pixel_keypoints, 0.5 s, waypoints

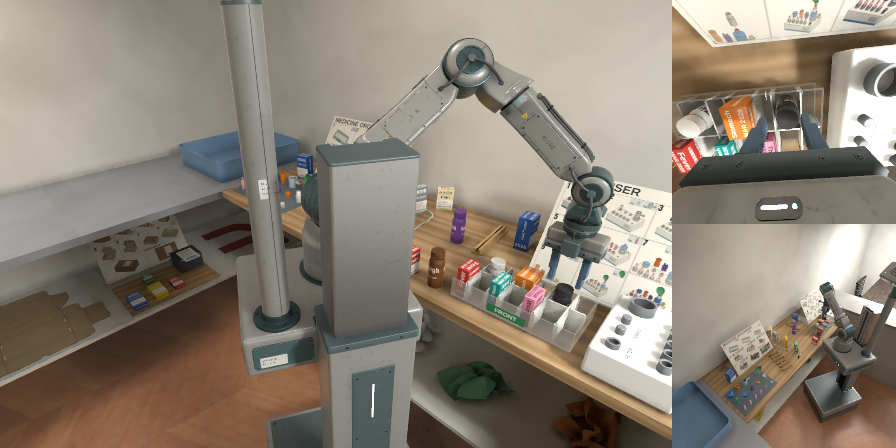R 524 123 907, 3 89 46, 69 32 -65, 48. Base. Camera 1450, -2 -89 -46

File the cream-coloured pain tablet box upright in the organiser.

R687448654670501653692518645 B500500500
